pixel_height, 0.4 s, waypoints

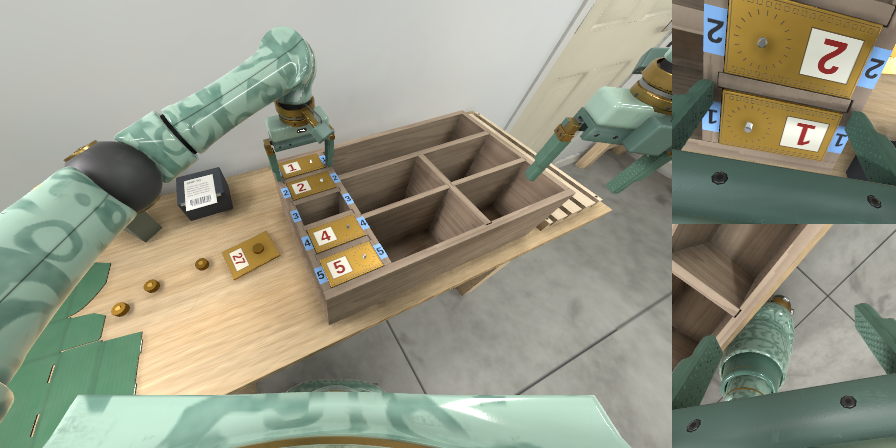R 372 262 275, -1 100 0, 98 1 -21, 110. L -72 366 417, 0 100 -1, -92 0 -40, 110. Base. Head 0 54. Camera 545, 0 81 58, 100 0 0

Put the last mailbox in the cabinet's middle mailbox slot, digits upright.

R575176283 L282147233500480500500 B500500500
